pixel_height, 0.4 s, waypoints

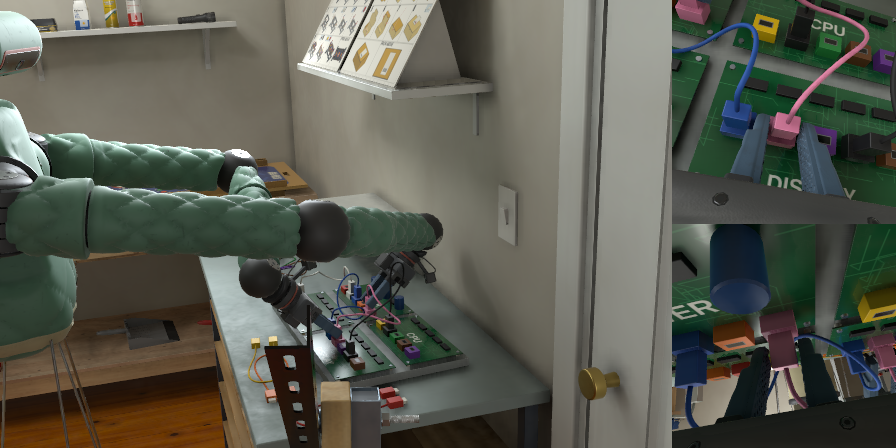R 43 679 1688, -67 71 -22, 32 1 -95, 26. L -42 678 1528, 68 70 22, 33 -2 -94, 26. Base. Camera 745, -1 28 96, 100 5 0

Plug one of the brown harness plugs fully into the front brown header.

R370298068499501500500 L328326073501500500500 B500500500
